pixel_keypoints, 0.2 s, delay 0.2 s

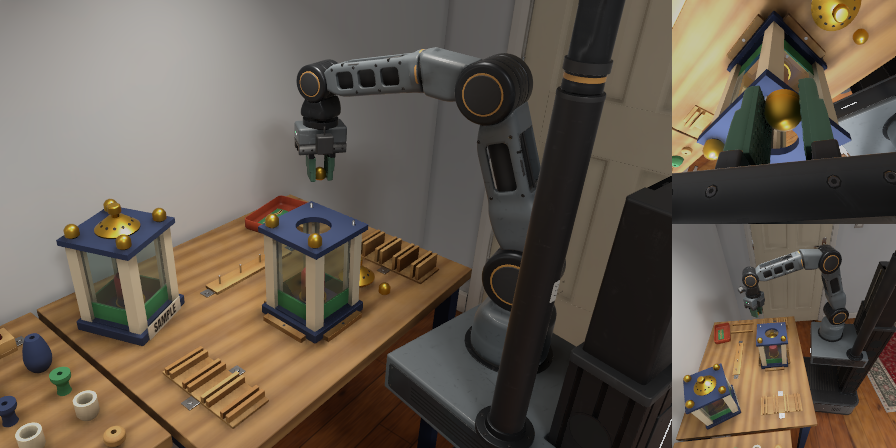R -33 -105 1180, -3 88 48, 97 -9 22, 24. Base. Camera 1516, 2 -88 -48

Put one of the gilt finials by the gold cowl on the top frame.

R475355476470443475478439478 B500500500
